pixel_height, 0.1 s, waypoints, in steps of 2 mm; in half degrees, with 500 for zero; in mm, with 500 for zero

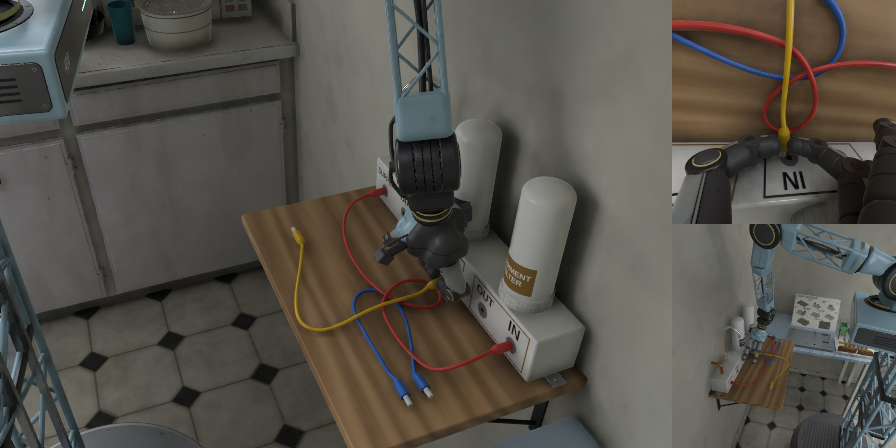R 173 736 831, 17 96 23, -43 -13 89, 6, tips 0 -16 160, 30 116 164, 0 14 162, -30 117 163. Camera 1649, 0 60 80, 100 0 0

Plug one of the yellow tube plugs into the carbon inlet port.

R430281455500498501494t500510494i500495504m500483490r500497502
